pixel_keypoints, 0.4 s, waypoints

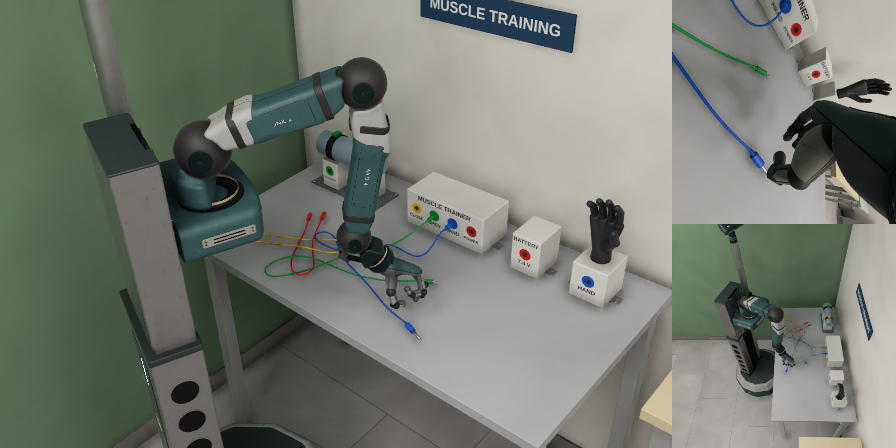R 172 189 1783, 20 95 24, 86 -29 41, 11, tips 17 28 107, 17 65 108, 6 43 74. Base. Camera 1228, -6 -82 -56

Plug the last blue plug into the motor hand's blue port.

R561560492564636494577628494t500500500i500500500m500501500 B500500500
